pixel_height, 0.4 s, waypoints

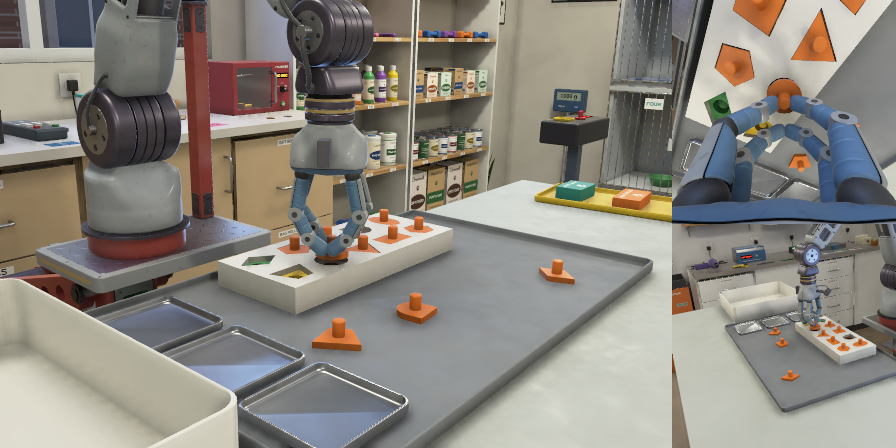R -6 246 797, 0 100 0, 99 0 -14, 9, tips 19 -12 146, 18 13 146, -18 7 144, -18 -5 144. Base. Camera 318, 0 27 96, 100 -1 0

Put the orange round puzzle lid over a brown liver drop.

R328246065500500500491t500508496i500487495m500493497r500509496 B500500500
